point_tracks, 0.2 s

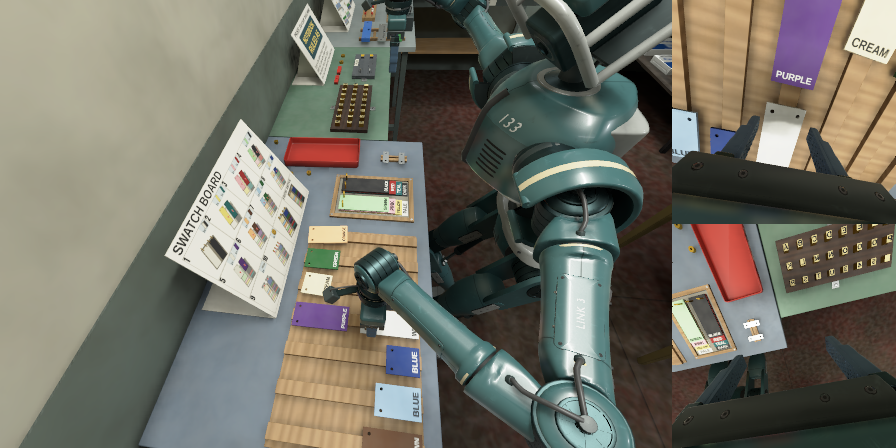R 171 -497 912, 5 61 79, 13 -79 60, 110. L 81 205 680, 6 61 79, 13 -79 60, 66. Base. Camera 1515, -5 -61 -79
0: (396.5, 10.6, 0.817)
1: (391.6, 67.7, 0.873)
2: (392.5, 47.4, 0.951)
10: (373.5, 291.6, 0.586)
11: (372.6, 296.8, 0.706)
12: (370.2, 334.2, 0.655)
base: (0.000, 0.000, 0.000)

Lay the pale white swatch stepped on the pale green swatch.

0: (396.4, 10.7, 0.817)
1: (391.6, 67.7, 0.873)
2: (392.5, 47.4, 0.951)
10: (373.1, 292.2, 0.588)
11: (372.3, 297.3, 0.709)
12: (369.9, 334.7, 0.657)
